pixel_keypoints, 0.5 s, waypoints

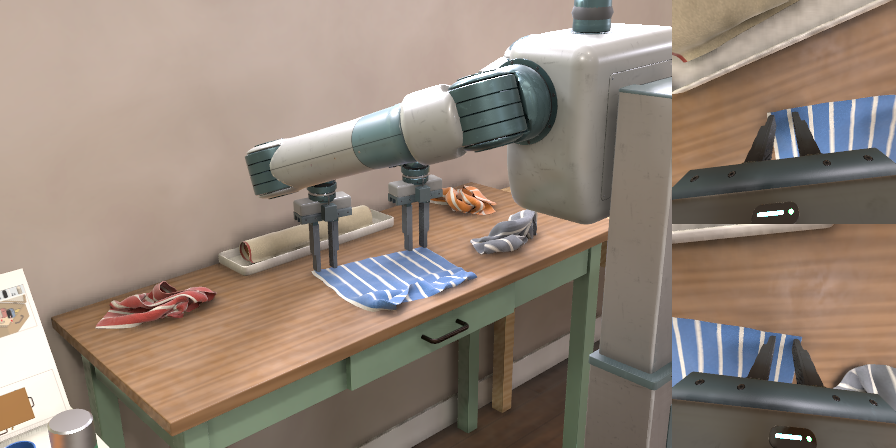R 200 49 1996, 4 94 34, 90 -19 40, 31. L -26 95 1895, 4 94 34, 90 -18 41, 31. Base. Camera 1622, -4 -94 -34

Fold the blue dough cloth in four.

R578465501569535501587529501 L486492501498560501479566501 B500500500
